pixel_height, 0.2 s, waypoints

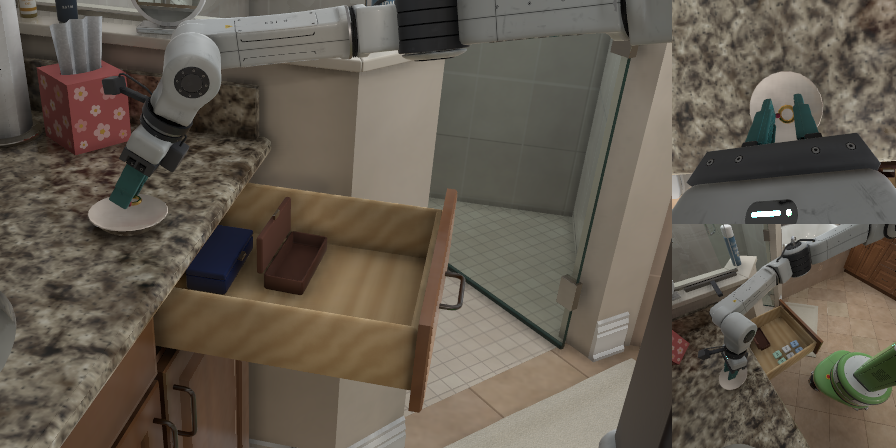R -280 552 1057, -48 88 8, 17 0 99, 28. Camera 773, 2 49 87, 100 -5 0

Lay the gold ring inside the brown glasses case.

R148171245500500500495
